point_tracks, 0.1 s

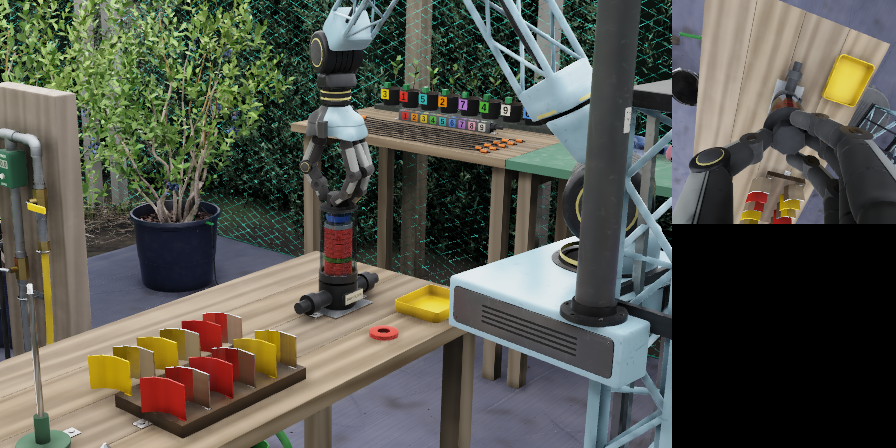R 0 -64 1992, 0 96 28, 90 12 -42, 39, tips 0 -26 175, 30 16 175, 0 36 179, -30 15 175. Camera 745, 0 -96 -28
0: (334.9, 131.5, 1.958)
1: (321.6, 189.4, 2.004)
2: (348.1, 192.6, 1.979)
3: (0.000, -0.026, 0.175)
4: (0.030, 0.016, 0.175)
5: (0.000, 0.036, 0.179)
6: (-0.030, 0.015, 0.175)

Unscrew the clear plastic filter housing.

0: (334.6, 131.3, 1.956)
1: (323.1, 190.7, 1.990)
2: (345.2, 191.0, 1.989)
3: (0.000, -0.007, 0.168)
4: (0.030, 0.012, 0.174)
5: (0.000, 0.009, 0.172)
6: (-0.030, 0.013, 0.175)
